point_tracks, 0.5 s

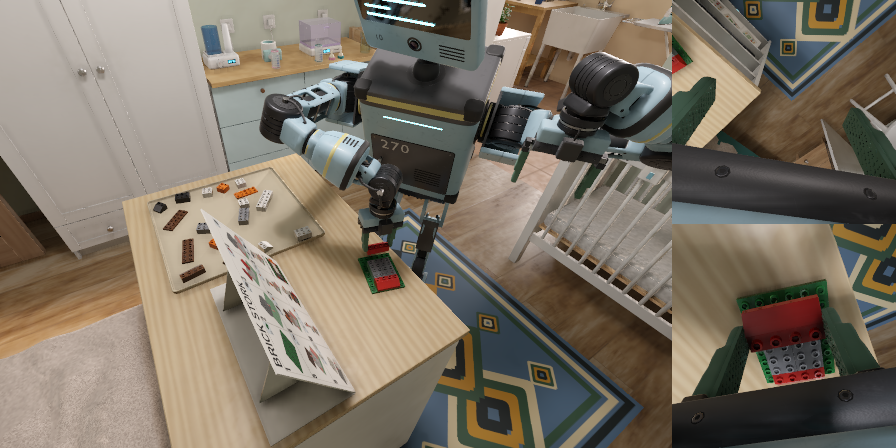R 116 56 944, -1 75 67, 96 -17 21, 63. L 436 -84 696, -2 74 67, 89 31 -32, 110. Base. Camera 1583, 2 -74 -67
0: (380.8, 210.2, 0.864)
1: (362.4, 245.8, 0.936)
2: (390.1, 240.5, 0.953)
10: (574.6, 128.4, 0.615)
11: (581.3, 191.2, 0.675)
12: (512.4, 174.0, 0.717)
base: (0.000, 0.000, 0.000)

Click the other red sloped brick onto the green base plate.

0: (381.1, 213.1, 0.868)
1: (364.7, 248.2, 0.940)
2: (389.0, 243.5, 0.955)
10: (574.3, 128.1, 0.615)
11: (581.1, 191.0, 0.675)
12: (512.1, 173.8, 0.717)
